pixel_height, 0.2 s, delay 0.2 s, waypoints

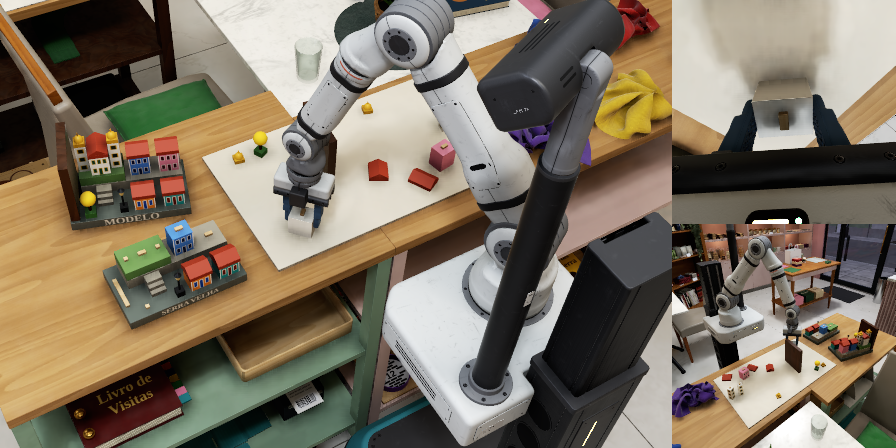R 0 1392 1191, -1 100 0, 96 1 -29, 49. Base. Camera 1437, 4 76 64, 100 -5 0

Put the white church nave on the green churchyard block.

R291202097500480500491 B500500500
